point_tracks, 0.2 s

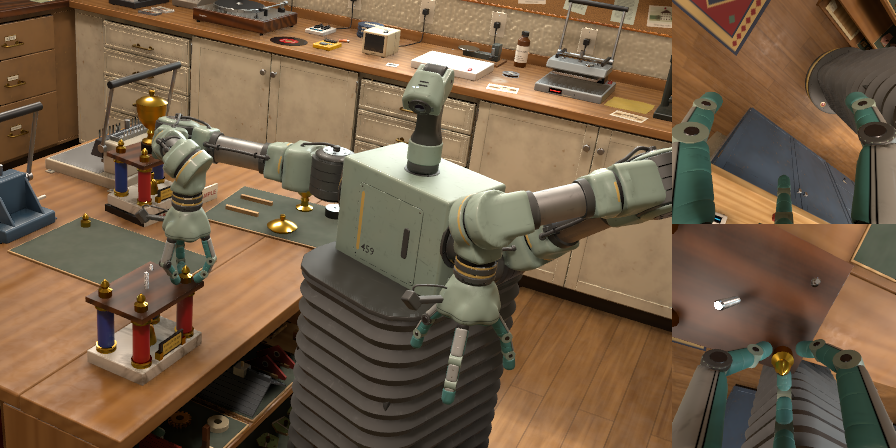R -303 100 1770, -9 91 41, 61 -28 74, 32, tips 0 -24 146, 21 12 147, -21 12 146. L 182 210 1315, -9 91 42, -68 -36 64, 142, tips 0 82 147, 71 -41 147, -71 -41 147. Base. Camera 1019, 9 -91 -41
0: (185.7, 218.7, 1.720)
1: (174.6, 277.2, 1.750)
2: (193.8, 268.8, 1.789)
3: (0.000, -0.024, 0.146)
4: (0.021, 0.012, 0.147)
5: (-0.021, 0.012, 0.146)
10: (469.5, 293.6, 1.265)
11: (416.9, 339.6, 1.366)
12: (500.8, 389.8, 1.263)
13: (0.000, 0.082, 0.147)
14: (0.071, -0.041, 0.147)
15: (-0.071, -0.041, 0.147)
base: (0.000, 0.000, 0.000)

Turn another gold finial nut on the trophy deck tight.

0: (185.7, 218.8, 1.720)
1: (183.3, 279.4, 1.746)
2: (185.4, 266.9, 1.794)
3: (0.000, -0.025, 0.147)
5: (-0.021, 0.013, 0.146)
10: (469.5, 293.7, 1.265)
11: (416.9, 339.7, 1.366)
12: (500.8, 389.9, 1.263)
